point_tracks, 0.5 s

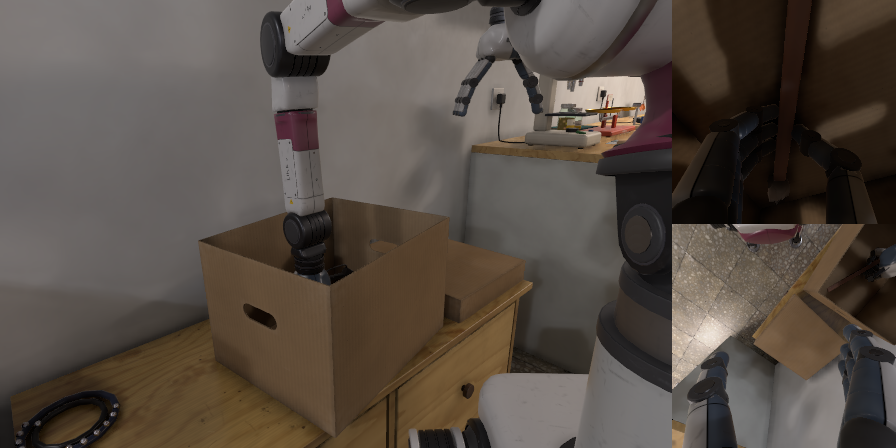R 320 -232 773, 3 95 31, -100 1 7, 126, tips 0 -75 145, 23 74 147, 0 74 147, -23 74 147. L -47 229 820, 3 95 30, 40 27 -88, 13, tips 0 17 145, 23 -14 147, 0 -14 146, -23 -14 146. Camera 492, -3 -95 -31
0: (503.5, 39.1, 0.736)
1: (535.4, 104.6, 0.767)
2: (459.4, 106.7, 0.778)
3: (0.000, -0.075, 0.145)
4: (0.023, 0.074, 0.147)
5: (0.000, 0.074, 0.147)
6: (-0.023, 0.074, 0.147)
10: (309.5, 280.1, 0.784)
11: (315.3, 336.3, 0.805)
12: (309.8, 328.2, 0.835)
13: (0.000, 0.017, 0.145)
14: (0.023, -0.014, 0.147)
15: (0.000, -0.014, 0.146)
16: (-0.023, -0.014, 0.146)

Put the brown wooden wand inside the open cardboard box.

0: (503.4, 39.2, 0.736)
1: (535.4, 104.7, 0.768)
2: (459.4, 106.8, 0.778)
10: (309.5, 281.5, 0.784)
11: (315.7, 338.0, 0.805)
12: (309.7, 329.0, 0.837)
13: (0.000, 0.019, 0.145)
14: (0.023, -0.016, 0.147)
15: (0.000, -0.016, 0.146)
16: (-0.023, -0.016, 0.146)
